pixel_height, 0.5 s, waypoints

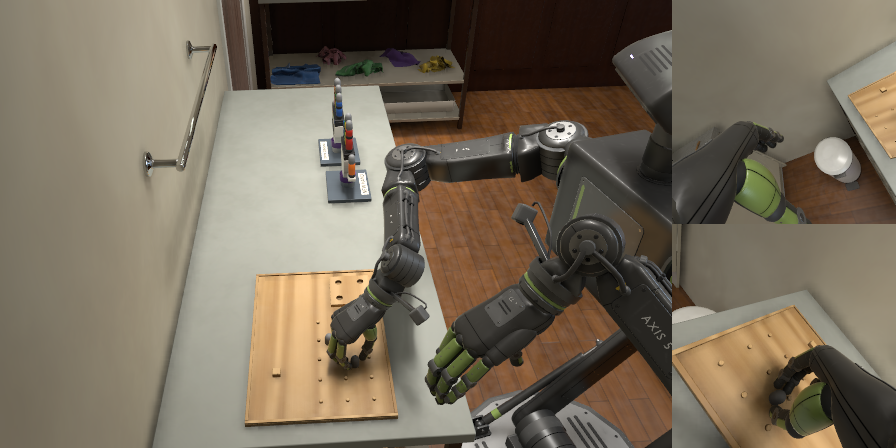R 26 922 763, 1 100 1, -92 1 -40, 20, tips 15 29 124, 24 63 125, 7 64 125, -10 40 66, -22 40 60. L 173 614 489, 0 100 0, 96 0 28, 96, tips 15 12 123, 21 -106 124, 4 -106 125, -13 -107 122, -28 -104 102. Base. Camera 949, -1 61 79, 100 1 0

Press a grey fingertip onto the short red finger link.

R353358026500500500491t500501500i500498500m500489500r500500500l500500500 L474368335 B500500500
